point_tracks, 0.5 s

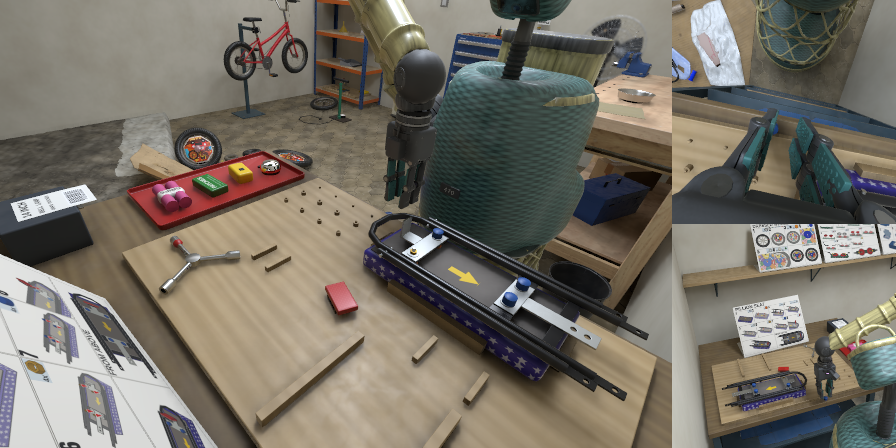R 139 -64 734, -2 82 58, 64 45 -62, 27. Camera 415, 5 -83 -56
0: (409.2, 137.9, 0.665)
1: (392.7, 188.2, 0.749)
2: (409.6, 197.1, 0.720)

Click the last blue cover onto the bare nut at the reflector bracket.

0: (404.6, 143.3, 0.686)
1: (388.5, 191.6, 0.770)
2: (405.7, 200.0, 0.743)
